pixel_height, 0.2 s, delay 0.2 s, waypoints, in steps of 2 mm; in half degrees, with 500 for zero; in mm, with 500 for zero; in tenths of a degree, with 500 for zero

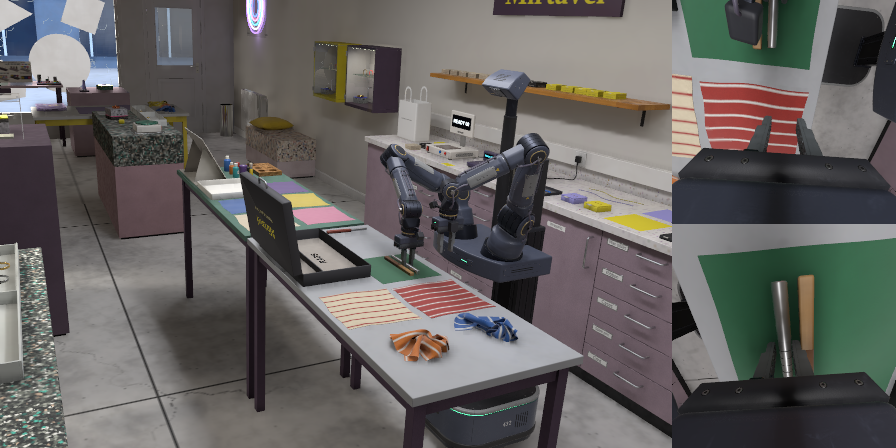R 316 907 2391, 0 100 0, -90 0 -43, 23. L 430 783 2232, 0 100 0, 90 0 44, 35. Base. Camera 1774, 1 30 95, 100 -4 0

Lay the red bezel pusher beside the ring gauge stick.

R407250458500500500500 L444247496500500500500 B500500500
